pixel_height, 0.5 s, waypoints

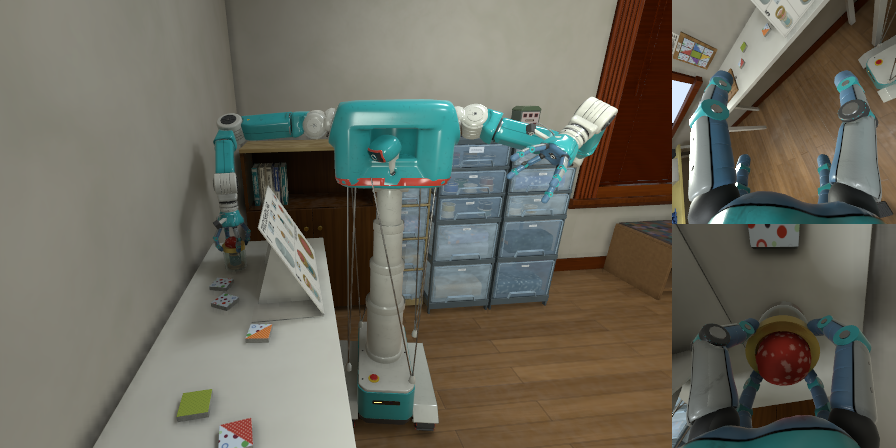R -357 478 1098, 0 100 0, -59 0 81, 68, tips 0 -43 123, 41 0 123, 0 38 122, -40 0 123. L 473 204 845, -71 67 -21, -20 10 97, 126, tips 0 73 123, 73 0 123, 0 -73 123, -73 0 123. Base. Camera 562, -1 35 94, 100 2 0

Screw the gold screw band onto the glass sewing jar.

R232244082501505499485t500514497i479501493m501479494r522501494 L529178359500500500500 B499500500
